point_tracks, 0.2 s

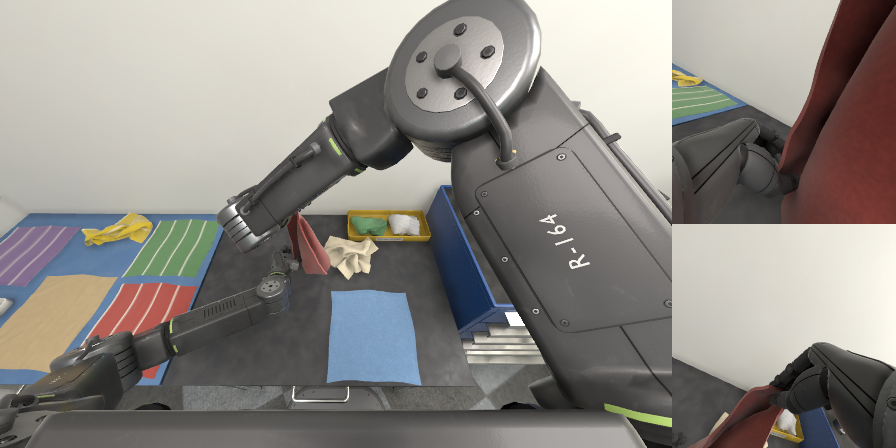R -95 -37 531, 11 32 94, 27 -92 28, 0, tips 13 30 105, 22 40 105, 6 40 105, -9 36 47, -18 35 43. L -123 94 704, 53 -11 84, 77 50 -41, 19, tips 13 -23 104, 20 -54 105, 5 -55 105, -8 -34 56, -18 -33 50. Base. Head 0 50. Camera 1527, 0 -64 -77
0: (276.6, 182.7, 0.418)
1: (293.3, 211.3, 0.528)
2: (296.0, 203.7, 0.533)
3: (0.013, 0.030, 0.105)
4: (0.022, 0.040, 0.105)
5: (0.006, 0.040, 0.105)
6: (-0.009, 0.036, 0.047)
7: (-0.018, 0.035, 0.043)
10: (265.8, 262.9, 0.603)
11: (300.1, 256.3, 0.696)
12: (291.5, 249.5, 0.712)
13: (0.013, -0.023, 0.104)
14: (0.020, -0.054, 0.105)
15: (0.005, -0.055, 0.105)
16: (-0.008, -0.034, 0.056)
17: (-0.018, -0.033, 0.050)
base: (0.000, 0.000, 0.000)
head: (-0.001, 0.874)

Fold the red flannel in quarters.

3: (0.014, 0.049, 0.098)
4: (0.017, 0.031, 0.100)
5: (0.004, 0.032, 0.101)
10: (266.0, 264.1, 0.602)
11: (299.5, 256.6, 0.696)
12: (292.6, 251.1, 0.709)
13: (0.013, -0.027, 0.104)
14: (0.020, -0.049, 0.105)
15: (0.005, -0.051, 0.105)
17: (-0.018, -0.033, 0.049)
head: (0.001, 0.874)
